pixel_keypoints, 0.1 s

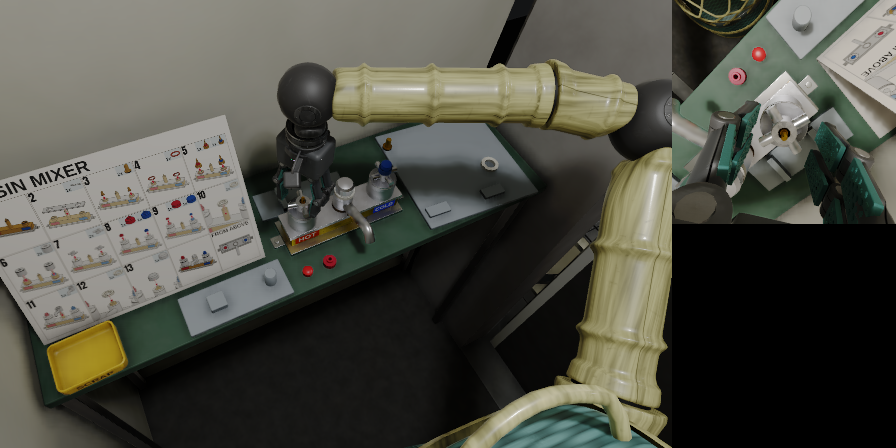R -58 -54 862, -9 54 84, -85 -48 22, 56. Base. Camera 832, 8 -54 -84

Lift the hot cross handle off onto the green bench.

R469386500484468500449439500 B500500500
